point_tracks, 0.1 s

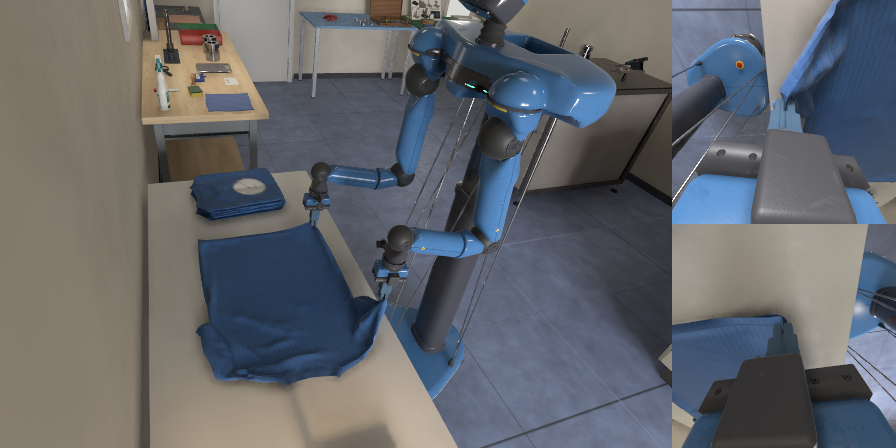R -89 -10 1687, -16 80 58, 94 -7 35, 3. L 147 218 1333, -16 80 58, -98 -4 -21, 3. Base. Camera 1061, 10 -79 -60
0: (316.4, 195.0, 1.617)
1: (309.7, 220.6, 1.683)
2: (315.1, 220.2, 1.691)
10: (391.1, 264.3, 1.264)
11: (378.5, 292.9, 1.331)
12: (385.6, 292.9, 1.336)
base: (0.000, 0.000, 0.000)

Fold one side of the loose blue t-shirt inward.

0: (315.0, 193.2, 1.610)
1: (308.2, 219.0, 1.676)
2: (313.1, 218.7, 1.683)
10: (389.2, 259.3, 1.247)
11: (375.6, 288.7, 1.312)
12: (381.6, 288.7, 1.317)
